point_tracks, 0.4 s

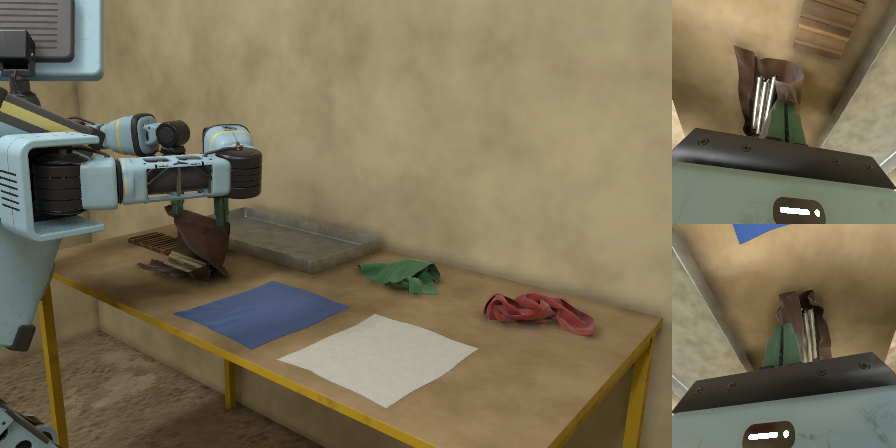R -295 -7 1639, -1 97 26, -65 19 -74, 2. L -437 -41 1756, 0 97 25, 65 -19 74, 2. Base. Camera 1366, 1 -97 -26
0: (219.0, 174.4, 1.608)
1: (224.3, 219.4, 1.647)
2: (217.7, 221.0, 1.631)
10: (174.3, 165.4, 1.726)
11: (180.3, 207.7, 1.764)
12: (173.7, 209.0, 1.748)
base: (0.000, 0.000, 0.000)

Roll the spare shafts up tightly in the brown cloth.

0: (223.8, 171.9, 1.618)
1: (228.8, 216.7, 1.657)
2: (222.9, 218.2, 1.642)
10: (178.5, 163.2, 1.736)
11: (184.0, 205.3, 1.774)
12: (178.1, 206.5, 1.759)
